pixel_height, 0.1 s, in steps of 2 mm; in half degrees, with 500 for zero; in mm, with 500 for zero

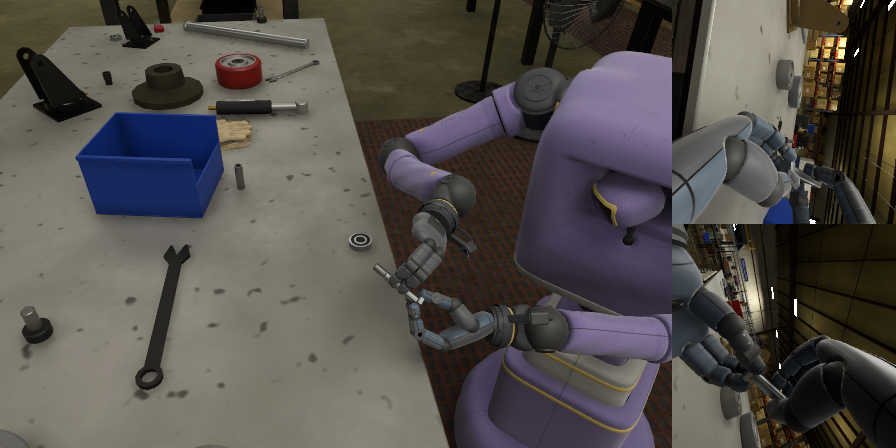R 95 547 567, -70 52 -49, 4 -65 -76, 11, tips 17 25 105, 26 51 107, 7 51 107. L 126 576 548, -75 -54 39, 66 -55 51, 10, tips 17 -28 105, 26 -54 106, 7 -54 106. Camera 1612, 0 61 79, 100 0 0

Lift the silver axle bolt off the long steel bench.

R399280533500500500507t500497500i500504500m500504500 L420302518500500500490t503474488i500520490m500511495
